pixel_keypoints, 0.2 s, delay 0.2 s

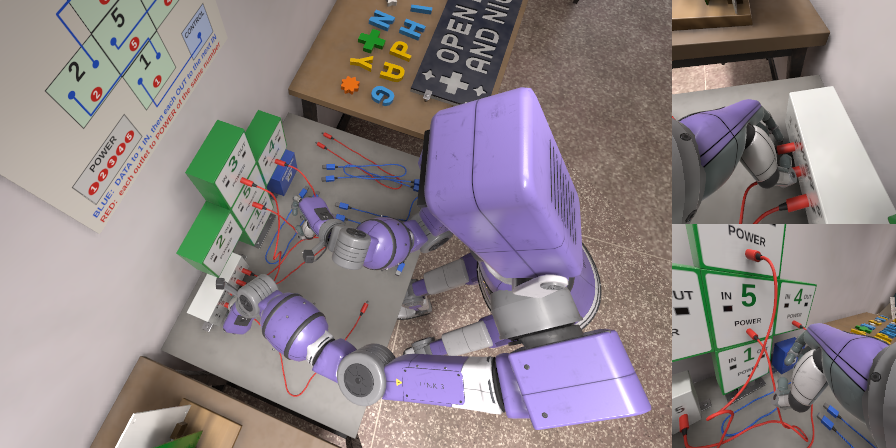R -99 -6 989, -49 22 85, -22 -97 13, 12, tips 17 28 106, 18 66 108, 6 44 74, -10 40 66. L -275 217 1058, -33 -17 93, 28 -96 -7, 14, tips 17 -26 107, 17 -66 108, 6 -44 70, -10 -41 63. Base. Camera 1094, -1 -36 -93

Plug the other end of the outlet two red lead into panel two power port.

R481476500460506499458483500i499501500m499500500r500500499 L407663474403623476400638476t501498500i500500500m500500504r500501503 B500500500
